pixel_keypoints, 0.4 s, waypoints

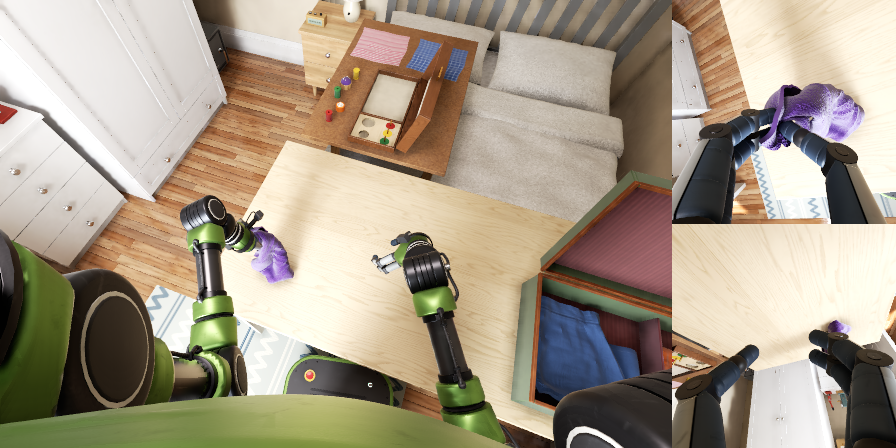R 137 74 860, -38 12 92, -66 66 -36, 52, tips 0 -35 145, 12 34 147, -12 34 146. L -247 35 941, 0 2 100, 70 72 -1, 0, tips 0 3 143, 12 -14 146, -12 -14 146. Base. Head 8 62. Camera 1029, 0 -47 -88

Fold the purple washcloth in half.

R576537500559524502541556498t500500500i500500500m500500500 L412495459426501464423498465t500477484i500520491m500522490 B500500500
